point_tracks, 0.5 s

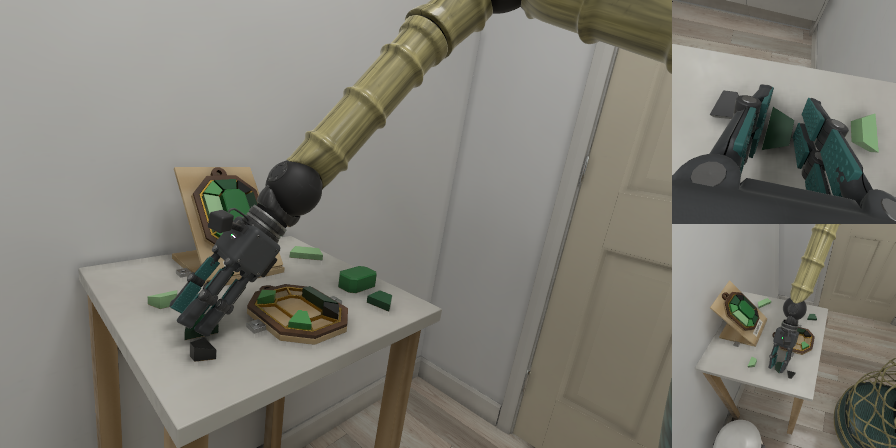R -203 126 559, -60 78 -16, -56 -27 79, 35. Base. Camera 325, 11 -96 -26
0: (247.5, 244.0, 0.577)
1: (200.1, 318.6, 0.537)
2: (189.9, 301.7, 0.580)
base: (0.000, 0.000, 0.000)

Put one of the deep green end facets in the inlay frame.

0: (247.6, 243.4, 0.577)
1: (196.8, 312.3, 0.551)
2: (193.1, 306.2, 0.567)
